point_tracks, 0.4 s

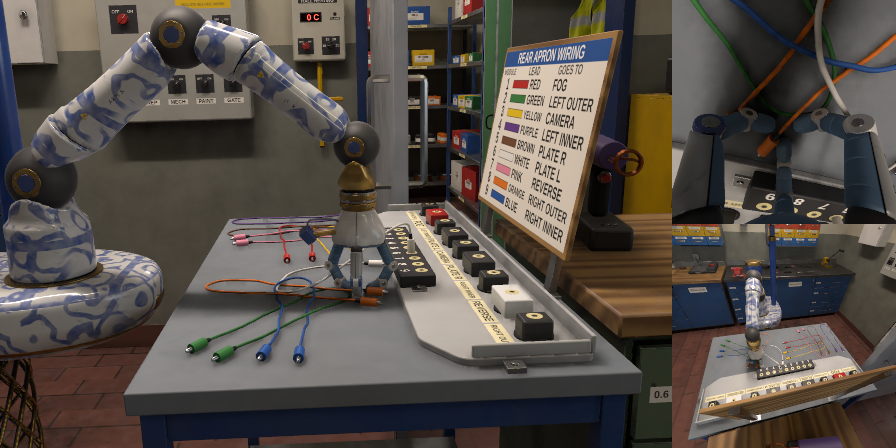R 41 119 1062, 3 97 23, 13 -23 96, 23, tips 0 -19 132, 17 10 132, -17 10 132. Base. Camera 1203, -3 -97 -22
0: (357.6, 224.2, 1.034)
1: (357.9, 298.1, 1.041)
2: (360.3, 289.4, 1.083)
3: (0.000, -0.019, 0.132)
4: (0.017, 0.010, 0.132)
5: (-0.017, 0.010, 0.132)
base: (0.000, 0.000, 0.000)

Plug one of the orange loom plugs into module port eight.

0: (357.4, 225.1, 1.034)
1: (358.0, 297.6, 1.047)
2: (359.6, 291.5, 1.076)
3: (0.000, -0.013, 0.132)
4: (0.011, 0.006, 0.132)
5: (-0.011, 0.006, 0.132)
